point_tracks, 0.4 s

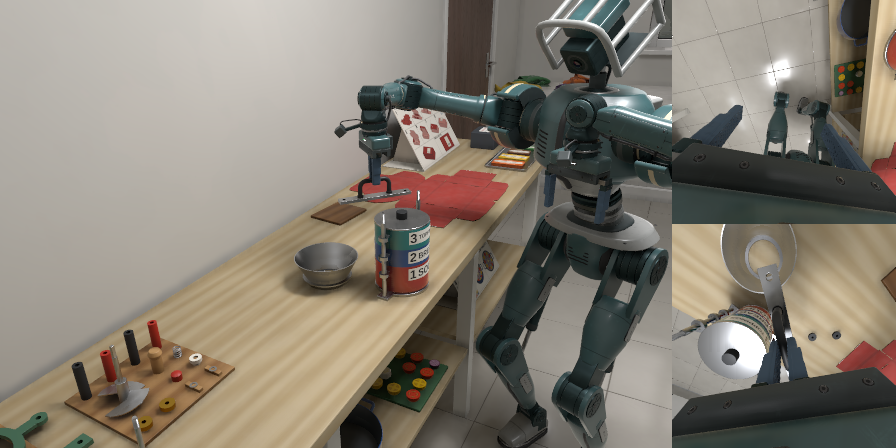R 101 -117 1421, 5 92 40, -27 -37 89, 11. L 505 -32 1163, 5 91 40, -55 -31 77, 110. Base. Camera 1526, -5 -91 -40
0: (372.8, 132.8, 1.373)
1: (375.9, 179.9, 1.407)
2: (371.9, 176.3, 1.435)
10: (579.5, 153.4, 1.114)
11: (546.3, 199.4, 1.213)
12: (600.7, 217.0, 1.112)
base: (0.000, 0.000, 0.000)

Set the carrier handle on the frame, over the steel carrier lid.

0: (391.0, 120.8, 1.289)
1: (393.9, 170.4, 1.329)
2: (389.3, 168.3, 1.346)
10: (579.7, 153.6, 1.114)
11: (546.4, 199.6, 1.213)
12: (600.9, 217.3, 1.112)
